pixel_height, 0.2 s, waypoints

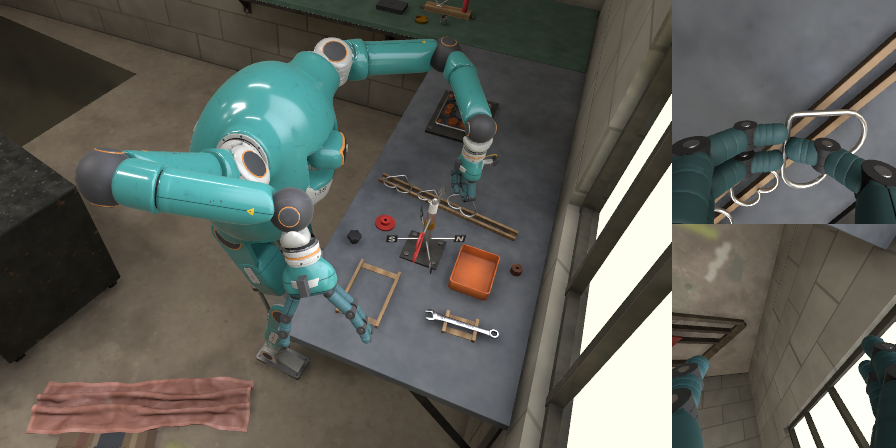R -1 802 445, 24 85 -47, 95 -30 -5, 126, tips 0 -75 146, 12 74 147, -12 74 147. L 375 1031 1015, 0 100 0, 18 0 -98, 0, tips 0 9 129, 12 -6 131, -12 -7 130. Base. Camera 1075, 2 75 66, 100 -2 0

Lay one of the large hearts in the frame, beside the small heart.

R324334273m500500500 L460194044500500500501t500489492i500511494m500506496 B500500500
